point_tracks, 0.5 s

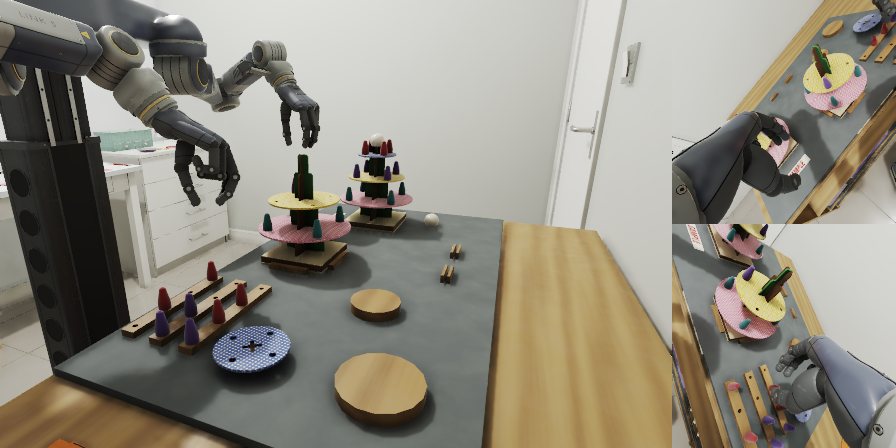R -206 -43 656, 5 99 13, 98 -7 21, 23, tips 15 28 125, 24 66 126, 6 66 126, -10 40 66, -21 39 60. L -94 -204 1007, 0 95 30, -74 -20 65, 52, tips 15 -13 125, 23 -80 126, 6 -81 126, -10 -40 66, -21 -39 60. Base. Camera 326, 0 -95 -30
0: (200.1, 119.4, 0.641)
1: (192.9, 196.7, 0.652)
2: (220.7, 195.1, 0.661)
3: (0.015, 0.028, 0.125)
4: (0.024, 0.066, 0.126)
5: (0.006, 0.066, 0.126)
6: (-0.010, 0.040, 0.066)
7: (-0.021, 0.039, 0.060)
10: (295.4, 88.9, 0.971)
11: (287.3, 139.2, 1.031)
12: (307.1, 141.2, 0.984)
13: (0.015, -0.013, 0.125)
14: (0.023, -0.080, 0.126)
15: (0.006, -0.081, 0.126)
16: (-0.010, -0.040, 0.066)
17: (-0.021, -0.039, 0.060)
base: (0.000, 0.000, 0.000)

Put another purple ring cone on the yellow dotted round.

0: (181.8, 173.1, 0.571)
1: (171.4, 257.6, 0.586)
2: (201.4, 257.2, 0.587)
6: (-0.010, 0.040, 0.065)
10: (295.4, 88.8, 0.972)
11: (287.3, 139.1, 1.031)
12: (307.1, 141.2, 0.984)
13: (0.015, -0.014, 0.125)
14: (0.023, -0.081, 0.126)
16: (-0.010, -0.040, 0.067)
